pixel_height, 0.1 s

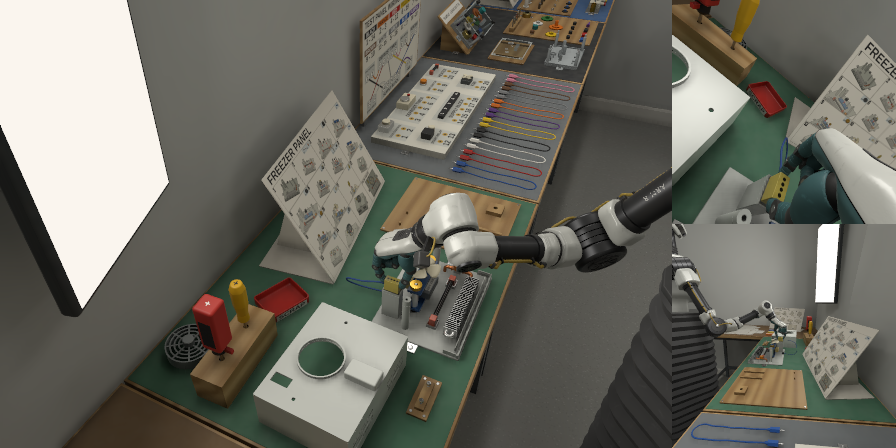R 90 824 796, 1 100 1, -88 0 47, 14, tips 15 26 124, 15 66 125, 7 45 63, -10 43 56, -22 42 51. Base. Camera 927, -2 64 76, 100 3 0

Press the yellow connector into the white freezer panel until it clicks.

R392281099500500499486t505540481i507460480m500500500r500499500l501499500 B500500500
